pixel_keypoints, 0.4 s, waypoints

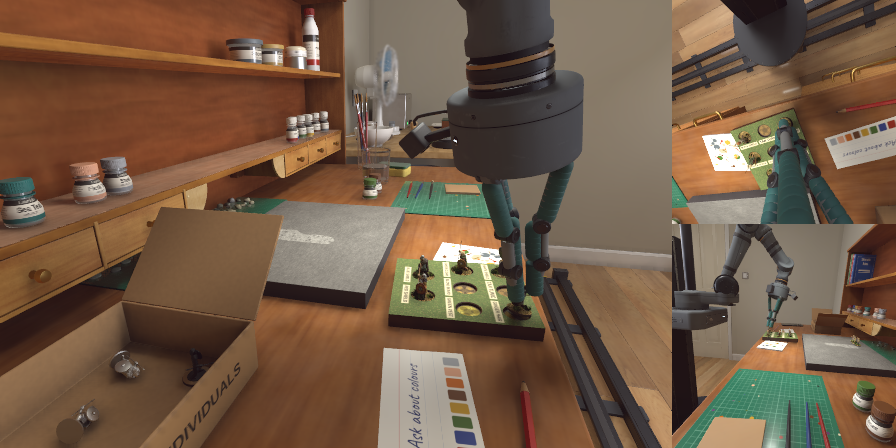R 190 61 401, 25 86 44, 15 41 -90, 7. Base. Camera 245, -2 -95 -32

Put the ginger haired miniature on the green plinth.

R677427508675581497688598507 B500500500
